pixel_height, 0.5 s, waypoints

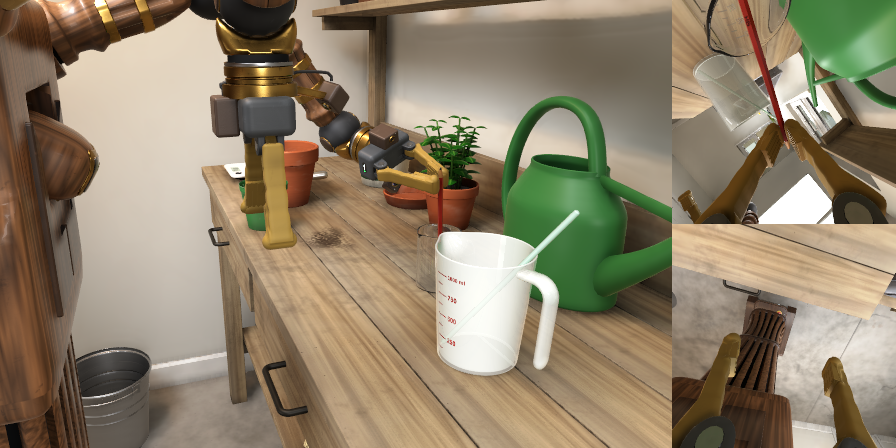R -72 171 529, 0 100 0, 33 0 -94, 100. L 145 199 790, 67 22 -71, 74 -35 58, 4. Camera 388, 0 32 95, 100 1 0

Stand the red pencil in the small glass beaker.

R265217217 L433209141500500500497
